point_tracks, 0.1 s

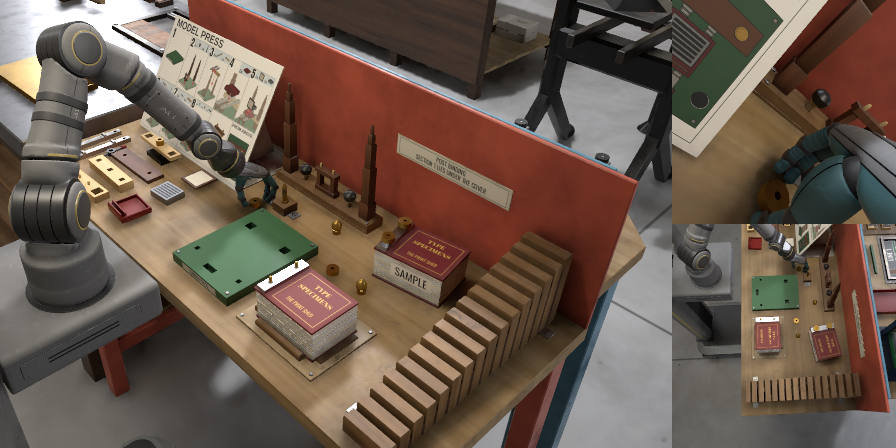R -180 -55 1514, -1 80 60, 88 -28 39, 38, tips 13 14 104, 18 65 105, 3 65 105. Base. Camera 1765, 3 -80 -60
0: (251.1, 152.3, 1.442)
1: (242.4, 202.0, 1.503)
2: (266.5, 195.0, 1.526)
3: (0.013, 0.014, 0.104)
4: (0.018, 0.065, 0.105)
5: (0.003, 0.065, 0.105)
base: (0.000, 0.000, 0.000)

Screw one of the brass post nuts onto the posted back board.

0: (251.1, 152.2, 1.442)
1: (245.2, 201.1, 1.506)
2: (263.8, 195.7, 1.523)
3: (0.013, 0.023, 0.104)
4: (0.018, 0.057, 0.105)
5: (0.003, 0.057, 0.105)
